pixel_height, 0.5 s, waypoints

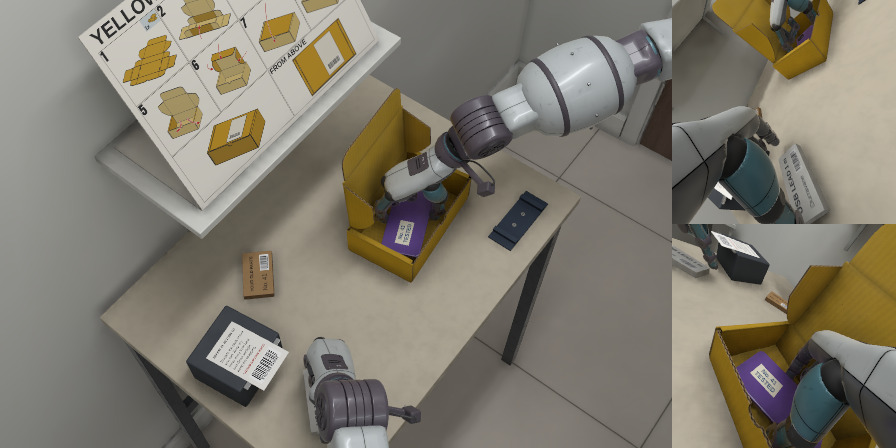R 71 1312 829, 0 100 0, -100 0 -4, 48, tips 21 12 153, 22 105 155, 9 56 78. L -91 1293 481, -27 96 -4, 15 0 -99, 85, tips 21 14 152, 21 -129 153, 8 -54 93. Base. Camera 1338, -4 85 53, 100 5 0

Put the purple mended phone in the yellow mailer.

R408215021500500500486t500504500i500497500m500500500 L319390046500500500499t500500500i500500501m500500500 B500500500
